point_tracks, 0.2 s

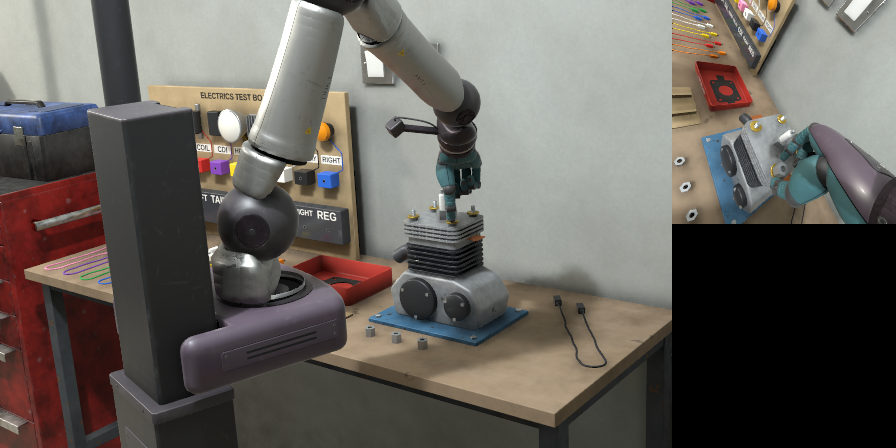R 202 -23 1674, 7 96 25, 10 -26 96, 15, tips 15 26 124, 15 68 125, 7 43 74, -10 40 66, -21 39 60. Base. Camera 1451, -7 -96 -26
0: (447.2, 143.1, 1.643)
1: (450.0, 212.7, 1.657)
2: (449.7, 207.8, 1.691)
3: (0.015, 0.026, 0.124)
4: (0.015, 0.068, 0.125)
5: (0.007, 0.043, 0.074)
6: (-0.010, 0.040, 0.066)
7: (-0.021, 0.039, 0.060)
base: (0.000, 0.000, 0.000)

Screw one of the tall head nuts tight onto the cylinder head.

0: (447.8, 143.1, 1.641)
1: (457.0, 212.0, 1.657)
2: (444.6, 208.4, 1.687)
3: (0.015, 0.025, 0.124)
4: (0.015, 0.068, 0.126)
